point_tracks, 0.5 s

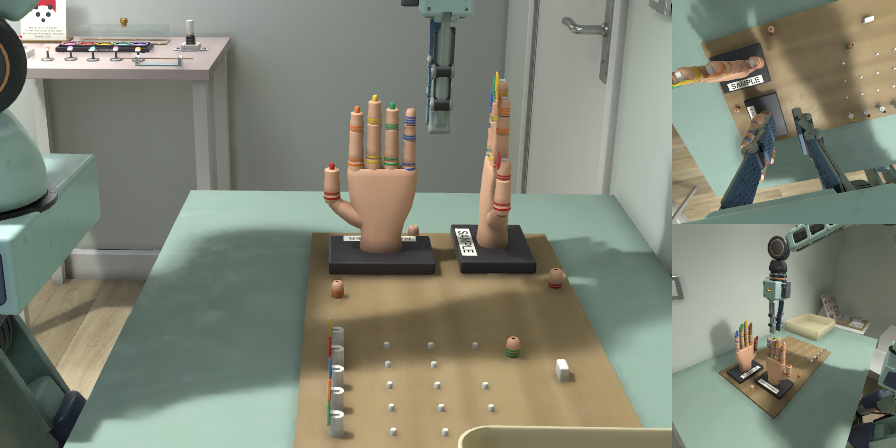R 124 -136 1238, -1 93 36, 0 36 -93, 28. Base. Camera 546, 0 -94 -35
0: (442.2, 11.1, 1.196)
1: (435.7, 105.9, 1.261)
2: (439.4, 115.9, 1.216)
base: (0.000, 0.000, 0.000)

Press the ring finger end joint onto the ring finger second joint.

0: (477.7, 88.1, 1.135)
1: (469.0, 183.6, 1.200)
2: (474.2, 197.1, 1.155)
